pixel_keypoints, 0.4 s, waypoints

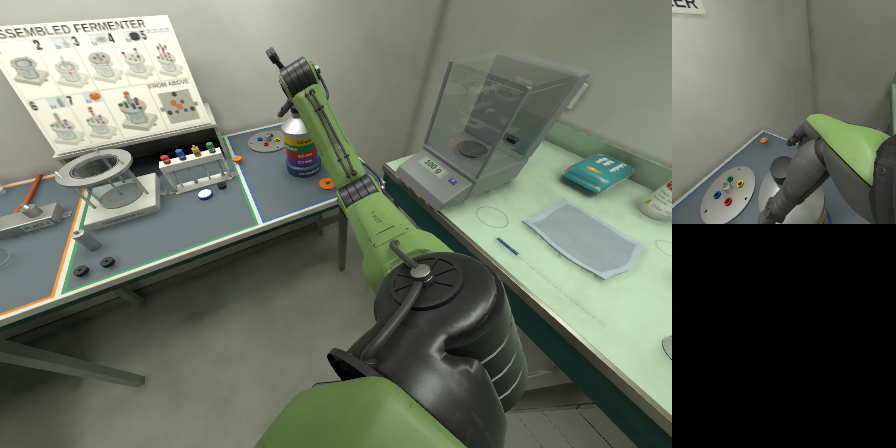R -119 -354 704, -53 11 84, 66 -57 49, 70, tips 15 -12 123, 15 101 125, 6 44 74, -10 40 66. Base. Camera 517, 0 -66 -75

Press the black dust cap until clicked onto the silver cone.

R476267463448319469470303470t500500500i500504498m500500500r500500500 B500500500
